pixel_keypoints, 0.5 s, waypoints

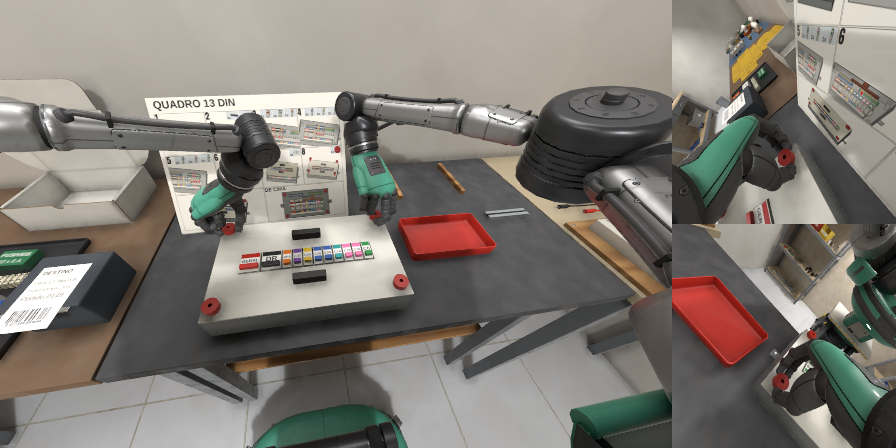R 90 -24 510, -2 70 72, 41 66 -63, 20, tips 15 30 124, 23 64 124, 6 65 124, -10 40 61, -21 40 55. L -225 7 473, -2 70 71, 100 -4 7, 20, tips 16 -30 124, 23 -65 125, 6 -65 125, -10 -40 61, -21 -40 55. Base. Head -9 38. Camera 427, 2 -70 -72

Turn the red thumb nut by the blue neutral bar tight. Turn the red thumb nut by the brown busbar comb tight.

R547414503540479492536488511t501514496i499495499m500495498r500501496l500501496 L371433500396509483390499516t500487497i499505499m500506498r500499495l500499497 B500500500 E500500
